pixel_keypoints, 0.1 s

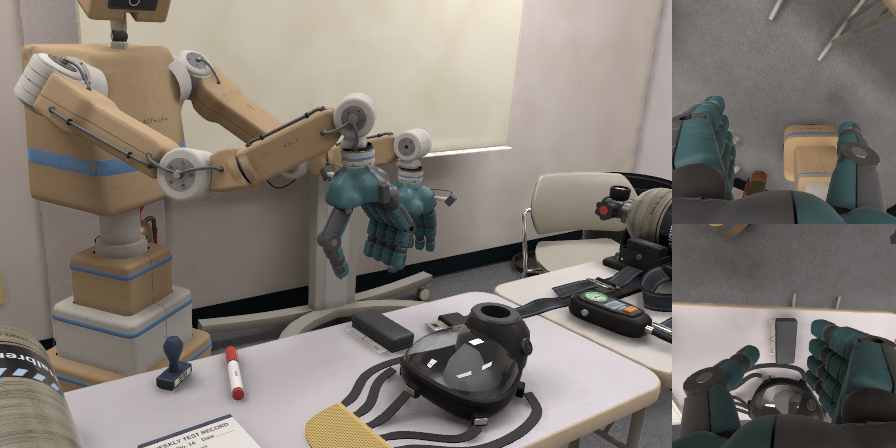R 51 63 1189, 6 95 32, 82 -23 53, 72, tips 0 -50 180, 43 48 183, 14 48 183, -14 48 183, -43 48 183. L 171 66 1583, -4 95 30, -38 26 -89, 156, tips 0 97 180, 43 -93 183, 14 -93 183, -14 -93 183, -43 -93 183. Camera 1295, 4 -96 -29

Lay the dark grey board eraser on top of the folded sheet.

R524456501506558499547538502t500499500i500500500m500500500r500500500l500500500 L571469500557555500577523500
